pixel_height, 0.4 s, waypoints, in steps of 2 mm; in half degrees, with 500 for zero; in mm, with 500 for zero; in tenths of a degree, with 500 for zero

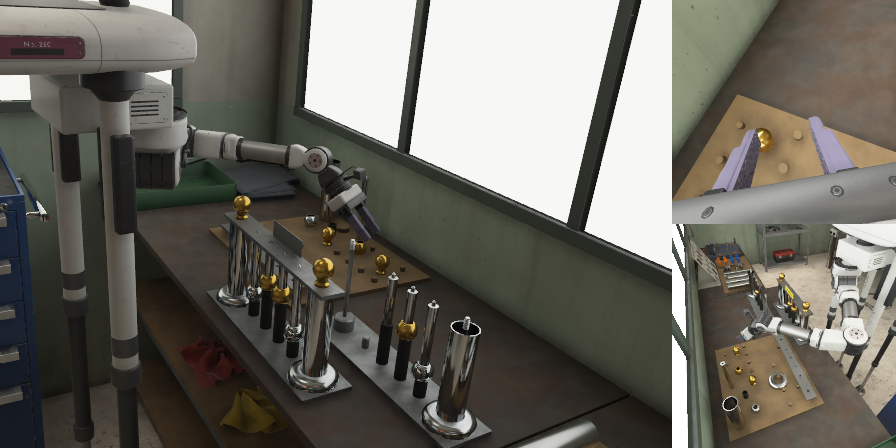R 142 607 1536, 65 70 -29, -41 0 -91, 53. Base. Camera 1563, 3 36 93, 100 -9 0

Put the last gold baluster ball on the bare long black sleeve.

R360232447500448500500 B500500500
